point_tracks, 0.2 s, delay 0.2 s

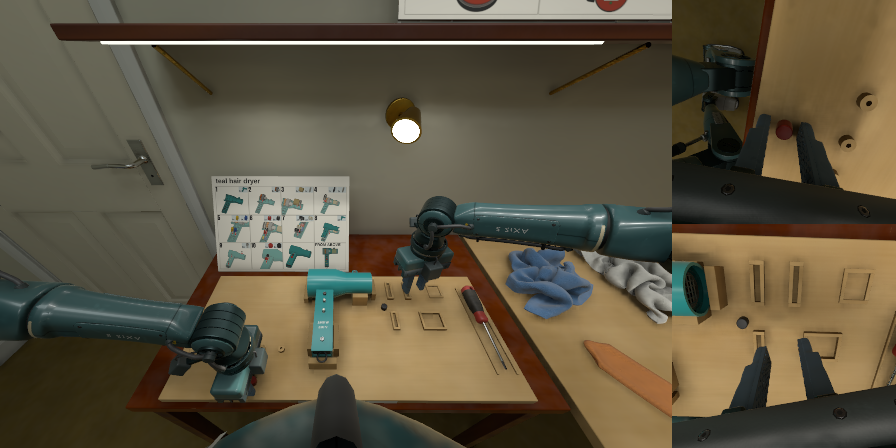R 188 150 544, 0 79 61, 97 -15 20, 28. L -174 322 462, 0 79 61, 0 -61 79, 28. Base. Head 0 38. Camera 1289, 0 -79 -61
0: (424.6, 249.5, 0.471)
1: (403.5, 287.0, 0.540)
2: (421.3, 282.8, 0.549)
10: (235.1, 354.0, 0.389)
11: (254.2, 366.1, 0.481)
12: (247.3, 393.1, 0.443)
base: (0.000, 0.000, 0.000)
head: (0.001, 0.662)

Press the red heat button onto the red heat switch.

10: (235.0, 353.9, 0.389)
11: (252.2, 373.4, 0.470)
12: (249.3, 384.7, 0.454)
